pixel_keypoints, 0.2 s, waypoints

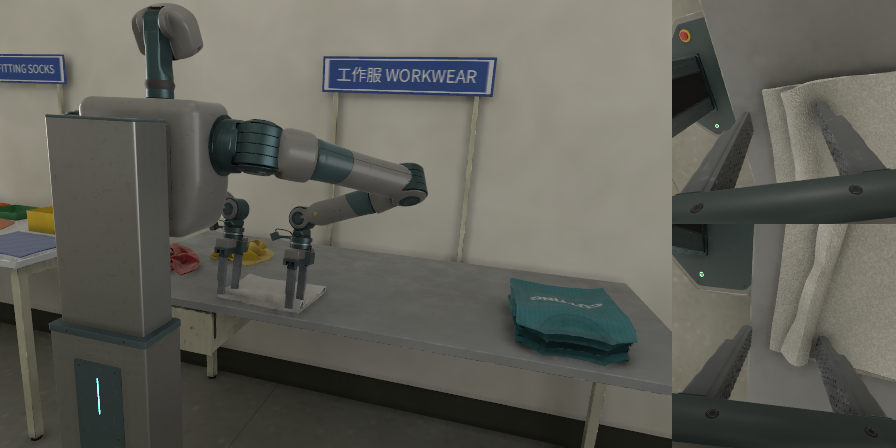R -127 239 1405, -11 99 5, 32 -1 95, 70. L -351 209 1492, -10 99 6, 32 -2 95, 70. Base. Camera 1375, 5 -97 -22

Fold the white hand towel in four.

R461558497 L394541497398592497383598496 B500500500
